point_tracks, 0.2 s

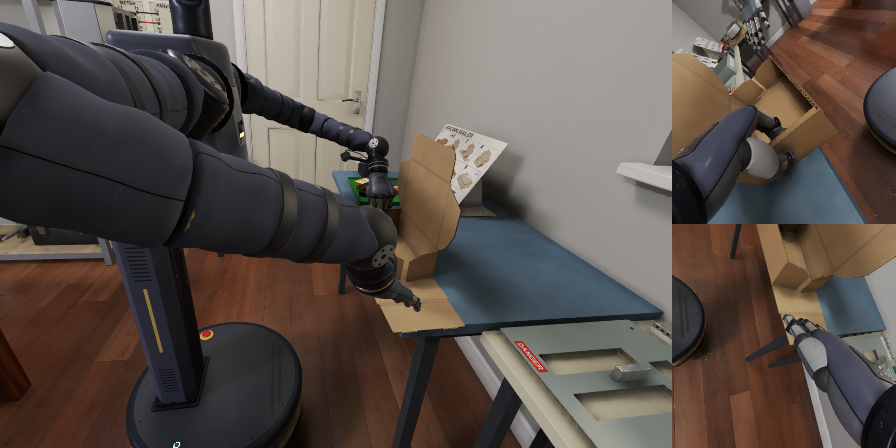R 49 175 505, -14 94 30, 53 -19 83, 29, tips 56 104 74, 27 143 97, 4 153 102, -18 145 97, -40 123 85. L 113 -19 945, -5 93 37, -7 -38 92, 3, tips 17 -40 122, 23 -59 124, 7 -57 123, -10 -43 56, -22 -41 51. Base. Camera 1182, 6 -90 -44
0: (378.1, 264.1, 0.469)
1: (357.6, 337.8, 0.485)
2: (371.2, 323.5, 0.525)
3: (0.056, 0.104, 0.074)
4: (0.027, 0.143, 0.097)
5: (0.004, 0.153, 0.102)
6: (-0.018, 0.145, 0.097)
7: (-0.040, 0.123, 0.085)
10: (375.7, 178.4, 0.900)
11: (371.2, 215.5, 0.956)
12: (372.6, 218.3, 0.934)
13: (0.017, -0.040, 0.122)
14: (0.023, -0.059, 0.124)
15: (0.007, -0.057, 0.123)
16: (-0.010, -0.043, 0.056)
17: (-0.022, -0.041, 0.051)
base: (0.000, 0.000, 0.000)

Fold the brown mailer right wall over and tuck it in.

0: (350.7, 279.3, 0.459)
1: (331.0, 351.2, 0.483)
2: (348.1, 335.3, 0.521)
4: (0.026, 0.144, 0.097)
5: (0.005, 0.153, 0.102)
7: (-0.040, 0.123, 0.084)
10: (375.3, 181.3, 0.905)
11: (370.7, 218.2, 0.960)
12: (371.9, 220.6, 0.941)
13: (0.019, -0.064, 0.111)
14: (0.021, -0.046, 0.119)
15: (0.006, -0.046, 0.118)
17: (-0.022, -0.042, 0.052)
